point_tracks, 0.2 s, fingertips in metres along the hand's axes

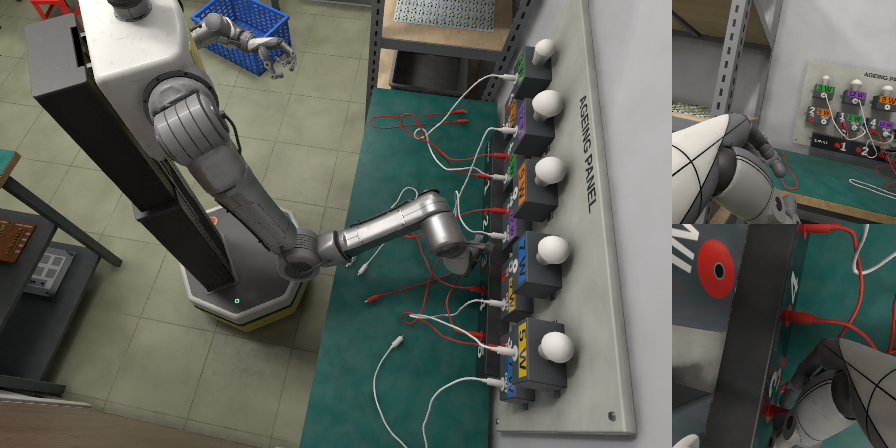R 362 63 1046, 66 -31 68, -9 87 48, 2, tips 17 37 123, 19 62 124, 7 48 67, -11 47 60. L -151 -463 1272, 49 86 14, -85 44 28, 11, tips 17 -32 122, 18 -70 124, 7 -47 80, -11 -44 71. Base. Camera 1868, -2 -45 -90
0: (456.0, 265.9, 0.964)
1: (479.0, 244.3, 1.041)
2: (476.8, 251.5, 1.051)
3 thumb: (0.017, 0.037, 0.123)
4 index: (0.019, 0.062, 0.124)
5 middle: (0.007, 0.048, 0.067)
6 ring: (-0.011, 0.047, 0.060)
10: (266.0, 36.6, 1.255)
11: (281.9, 75.3, 1.276)
12: (290.1, 69.8, 1.268)
13 thumb: (0.017, -0.032, 0.122)
14 index: (0.018, -0.070, 0.124)
15 middle: (0.007, -0.047, 0.080)
16 ring: (-0.011, -0.044, 0.071)
base: (0.000, 0.000, 0.000)

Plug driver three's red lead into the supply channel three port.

0: (449.1, 266.3, 0.959)
1: (472.7, 243.1, 1.034)
2: (469.9, 252.9, 1.048)
3 thumb: (0.016, 0.030, 0.123)
4 index: (0.018, 0.069, 0.124)
5 middle: (0.007, 0.047, 0.071)
6 ring: (-0.011, 0.045, 0.063)
10: (265.7, 36.5, 1.255)
11: (281.6, 75.2, 1.276)
12: (289.9, 69.7, 1.268)
13 thumb: (0.016, -0.032, 0.122)
14 index: (0.018, -0.070, 0.123)
